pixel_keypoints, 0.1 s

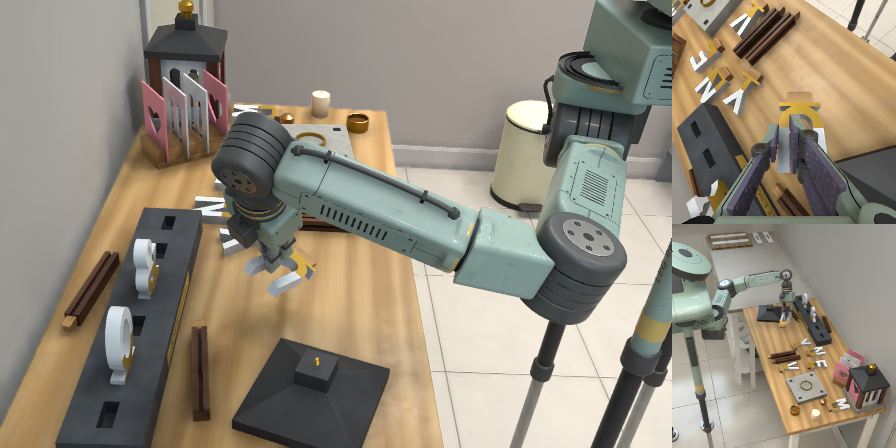R -87 36 988, 1 45 90, 74 60 -31, 12. Base. Camera 1489, 7 -83 -55

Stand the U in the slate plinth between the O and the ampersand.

R424463486413525481422541484
